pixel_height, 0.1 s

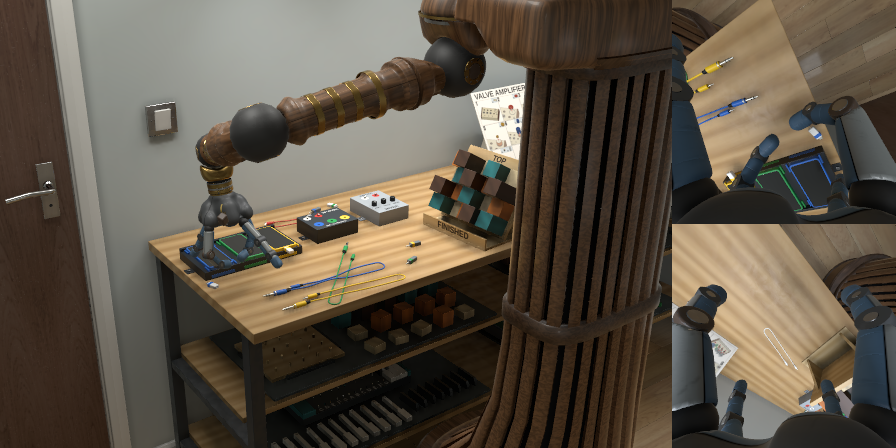R 671 654 2333, 0 100 0, -83 0 -55, 195, tips 0 -110 179, 109 0 179, 0 109 179, -109 0 179. L -251 854 1756, 13 98 -12, -62 -1 -78, 27, tips 0 23 163, 146 0 158, 0 -23 163, -143 0 160. Base. Camera 938, 0 39 92, 100 1 0

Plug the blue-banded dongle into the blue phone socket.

R563115283i500500500m500500500r500500500 L219265067509497513501t500499500i500500500m500500500r497500497 B500500500
